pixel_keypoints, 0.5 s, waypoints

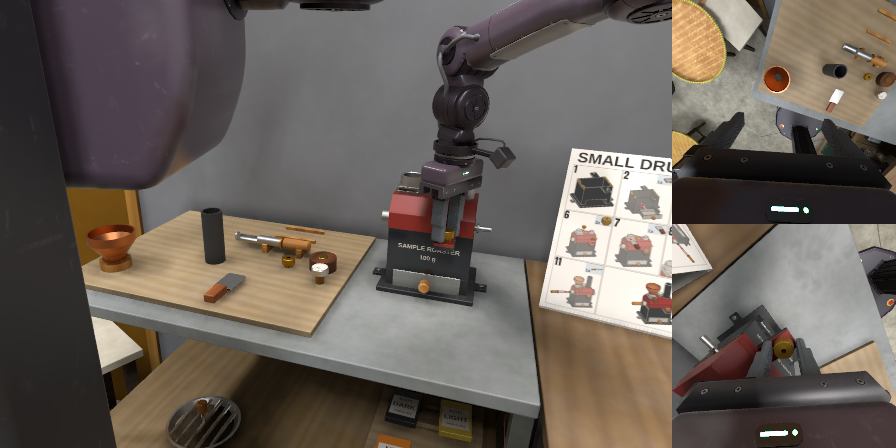R 186 12 787, -2 93 36, -73 23 -64, 33. L -414 -224 800, -2 93 36, 100 4 -5, 110. Base. Camera 439, 2 -93 -36

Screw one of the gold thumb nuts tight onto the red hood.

R616406501600502508617518492 L248191500 B500500500
